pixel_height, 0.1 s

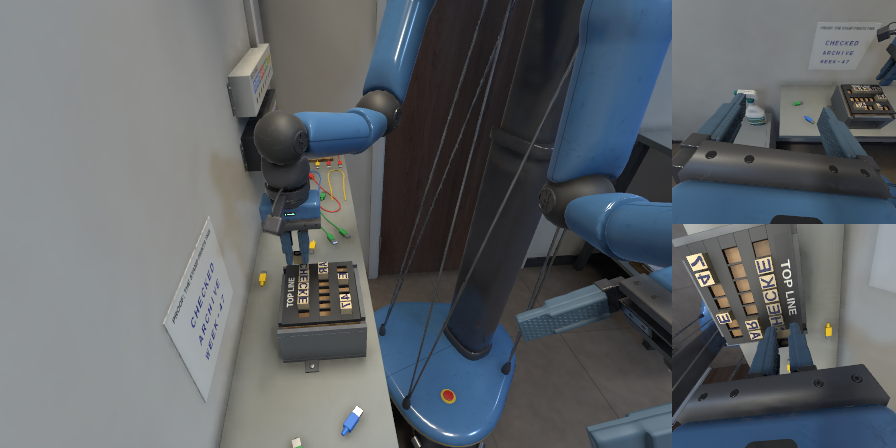R -84 408 462, 0 100 0, -100 0 -6, 17. L 173 260 146, -90 42 -6, 1 16 99, 94. Base. Camera 552, -2 59 80, 100 3 0

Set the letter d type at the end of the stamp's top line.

R298273145499500500496 L565372292 B500500500
